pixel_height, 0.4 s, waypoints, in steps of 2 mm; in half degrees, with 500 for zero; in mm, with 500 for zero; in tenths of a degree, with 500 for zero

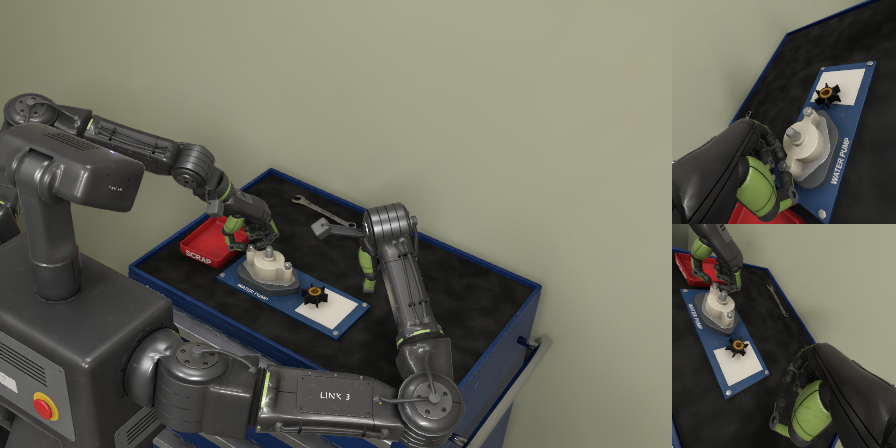R 114 1014 1217, 0 100 -1, 3 1 100, 9, tips 17 30 106, 18 64 108, 6 43 74, -10 40 66, -21 39 60. L -103 1092 1390, -1 100 -1, -95 -1 -31, 7, tips 17 -31 106, 18 -62 108, 7 -43 73, -10 -40 65, -21 -39 58. Base. Camera 2111, 3 59 81, 100 -6 0

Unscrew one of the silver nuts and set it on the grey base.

R367280548500501500501t500500500i499500500m500500501r500500500l500500501 L250248510500554498494t500497499i501506498m500499501r500500501l500499501 B500500500
